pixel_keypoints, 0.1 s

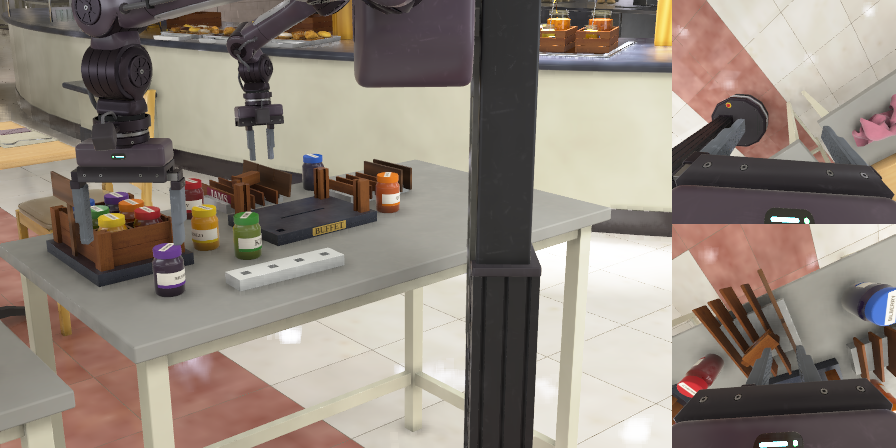R -181 -169 2183, 6 99 16, 94 -11 31, 34. L -260 13 1142, 2 96 29, -99 -1 10, 110. Base. Camera 586, -2 -96 -29

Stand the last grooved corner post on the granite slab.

R421322505408396501436395495 L288377500247514500345515500 B500500500
